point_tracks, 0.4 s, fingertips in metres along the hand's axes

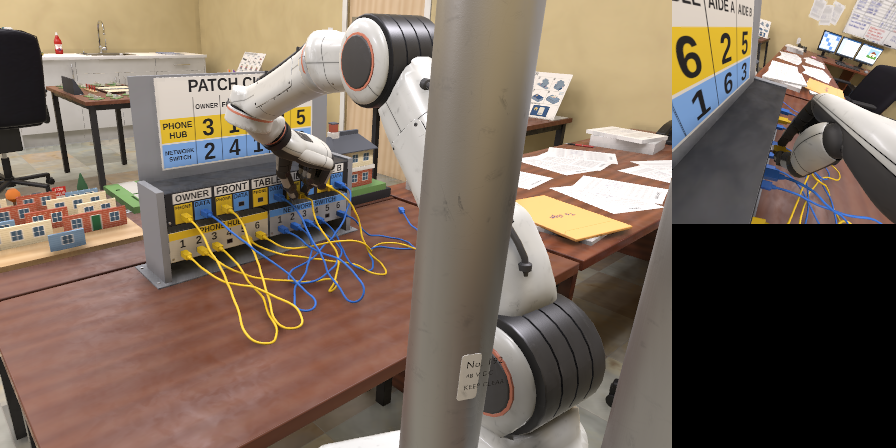R -85 -77 1199, -11 73 68, 83 -30 46, 0, tips 19 52 176, 23 82 178, 9 65 88, -14 62 79, -31 59 72. Base. Camera 508, 2 -93 -36
0: (302.2, 146.8, 1.118)
1: (294.7, 190.8, 1.195)
2: (302.3, 188.4, 1.204)
3 thumb: (0.019, 0.052, 0.176)
4 index: (0.023, 0.082, 0.178)
5 middle: (0.009, 0.065, 0.088)
6 ring: (-0.014, 0.062, 0.079)
7 little: (-0.031, 0.059, 0.072)
base: (0.000, 0.000, 0.000)

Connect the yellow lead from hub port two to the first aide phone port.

0: (307.1, 147.0, 1.118)
1: (296.2, 191.7, 1.190)
2: (305.0, 189.2, 1.202)
3 thumb: (0.019, 0.050, 0.176)
4 index: (0.022, 0.084, 0.178)
7 little: (-0.031, 0.060, 0.071)
